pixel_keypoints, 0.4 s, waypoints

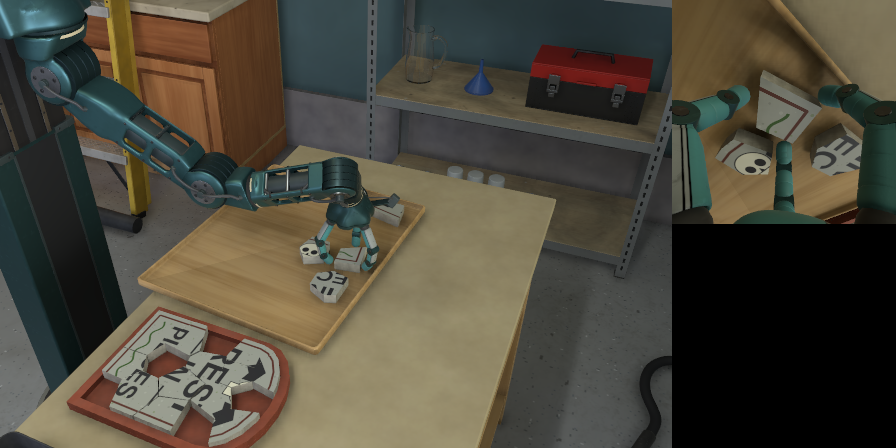R 30 63 1388, 1 81 59, -28 57 -77, 74, tips 0 -45 153, 39 23 153, -39 22 152. Base. Camera 899, -2 -81 -59

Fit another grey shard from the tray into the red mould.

R513473500518526497508562503t500505500i495497500m504498500 B500500500
